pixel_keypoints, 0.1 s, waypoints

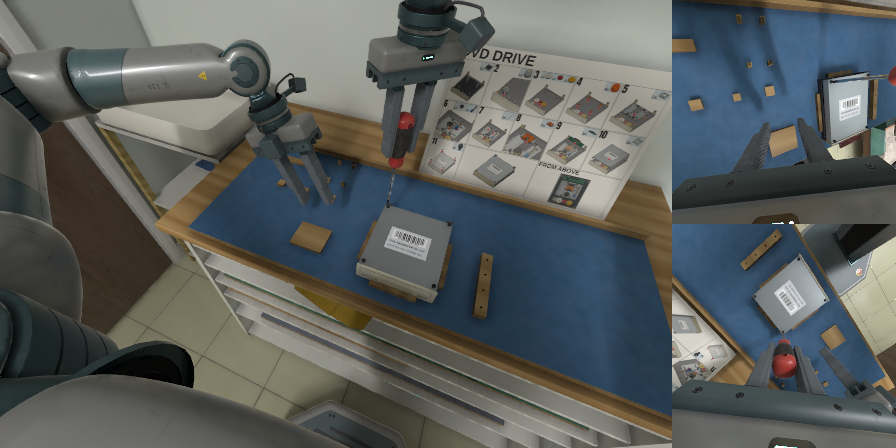R 109 -136 512, -1 64 77, -94 26 -23, 33. L -43 -55 606, 37 71 60, 84 3 -55, 50. Camera 509, 0 -64 -77

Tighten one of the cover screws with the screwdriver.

R575276501560373513562394483 L452383501
